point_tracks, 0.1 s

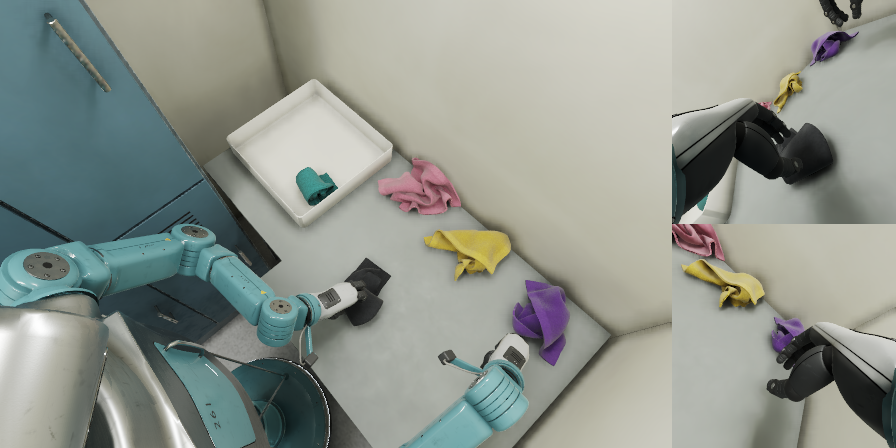R 323 270 774, 7 42 90, 77 -60 23, 29, tips 15 25 124, 21 69 125, 4 69 125. L 31 183 866, 24 30 92, -79 62 0, 36, tips 15 -21 124, 21 -73 125, 4 -72 125. Base. Camera 1744, -7 -43 -90
0: (514.5, 348.3, 0.666)
1: (485.3, 364.0, 0.769)
2: (501.4, 347.7, 0.780)
3: (0.015, 0.025, 0.124)
4: (0.021, 0.069, 0.125)
5: (0.004, 0.069, 0.125)
10: (335.9, 296.9, 0.755)
11: (338.7, 311.0, 0.866)
12: (358.2, 295.8, 0.866)
13: (0.015, -0.021, 0.124)
14: (0.021, -0.073, 0.125)
15: (0.004, -0.072, 0.125)
base: (0.000, 0.000, 0.000)

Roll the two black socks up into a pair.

0: (514.5, 348.4, 0.666)
1: (485.2, 364.2, 0.769)
2: (501.5, 347.7, 0.780)
10: (335.6, 297.4, 0.757)
11: (338.6, 311.4, 0.868)
12: (358.5, 295.8, 0.868)
14: (0.021, -0.074, 0.125)
15: (0.004, -0.073, 0.125)
